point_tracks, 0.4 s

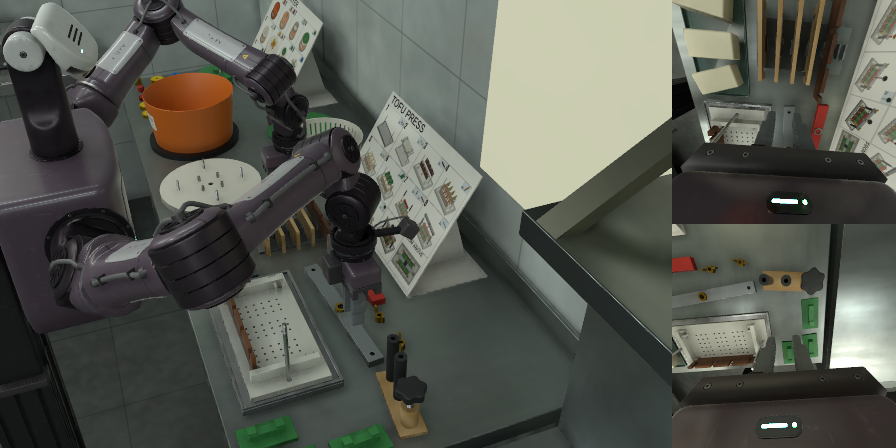R 28 137 1146, 2 81 58, 35 54 -76, 24. L -90 -57 1521, 2 82 58, 94 -21 26, 24. Base. Camera 1008, -2 -81 -58
0: (352.4, 249.7, 1.076)
1: (347.6, 300.9, 1.163)
2: (357.7, 318.4, 1.129)
10: (288.9, 145.9, 1.452)
11: (302.0, 193.9, 1.527)
12: (282.1, 198.0, 1.516)
base: (0.000, 0.000, 0.000)

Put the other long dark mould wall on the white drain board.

0: (352.5, 250.0, 1.076)
1: (347.7, 301.1, 1.163)
2: (357.7, 318.6, 1.129)
10: (306.2, 145.5, 1.546)
11: (317.9, 190.5, 1.621)
12: (299.2, 194.5, 1.610)
